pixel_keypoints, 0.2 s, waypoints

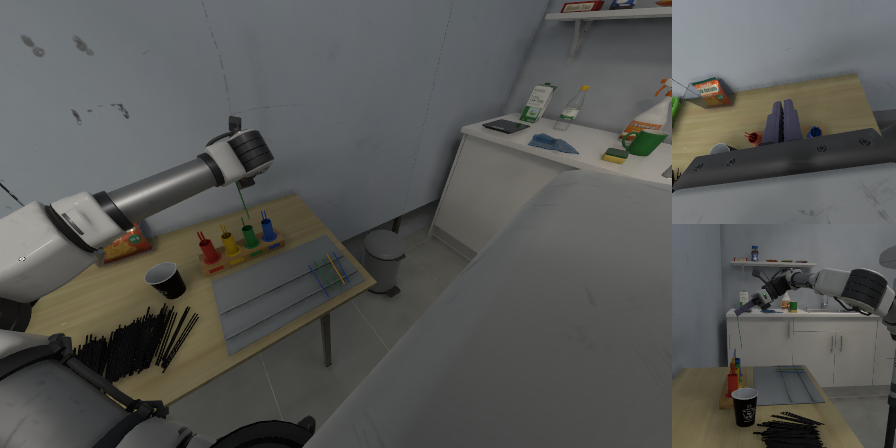R -267 -128 587, -52 -1 86, 79 -38 47, 3. Base. Camera 570, 0 -77 -64

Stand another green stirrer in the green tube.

R404418510392425506398423499 B500500500
